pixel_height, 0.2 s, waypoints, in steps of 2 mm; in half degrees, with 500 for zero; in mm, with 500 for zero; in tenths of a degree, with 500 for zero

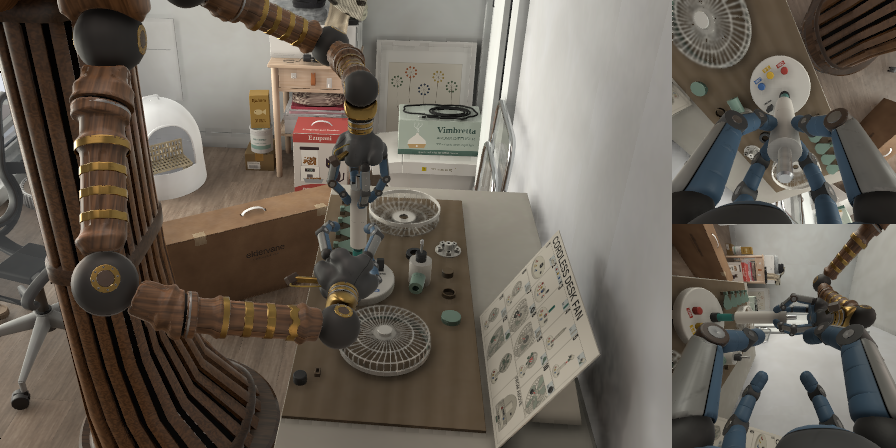R 31 828 1289, 10 0 99, 71 -70 -7, 80, tips 0 -50 179, 50 0 179, 0 50 178, -50 0 179. L 55 848 1533, 0 100 0, -98 0 -19, 35, tips 0 28 177, 27 0 178, 0 -27 178, -28 0 178. Base. Camera 1886, 0 52 86, 100 0 0

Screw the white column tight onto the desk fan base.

R350243529500500500499t500500500i500500500m500500500r500500500 L358201512500500500485t500474484i461500474m500539473r538502474 B500500500
